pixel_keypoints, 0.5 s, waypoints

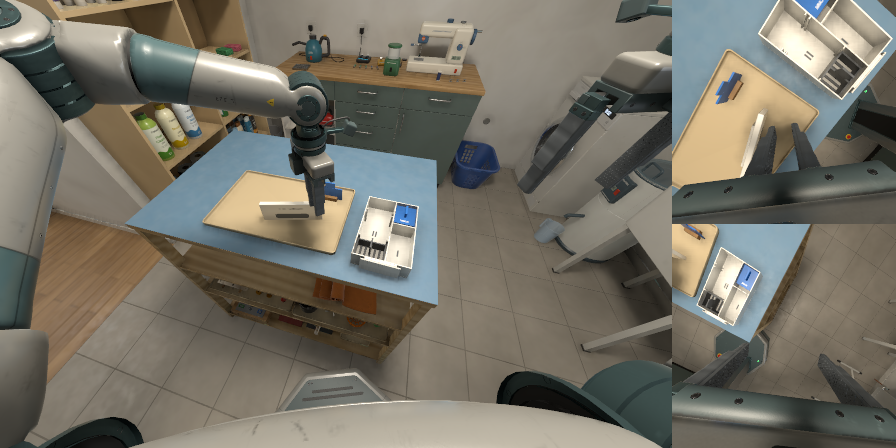R 376 -69 361, 0 65 76, 100 -7 6, 128. L -51 -47 583, 1 65 76, 45 68 -58, 29. Camera 527, 0 -64 -76

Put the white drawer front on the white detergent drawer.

R809317499687438500773431499 L444398574451464561453446563
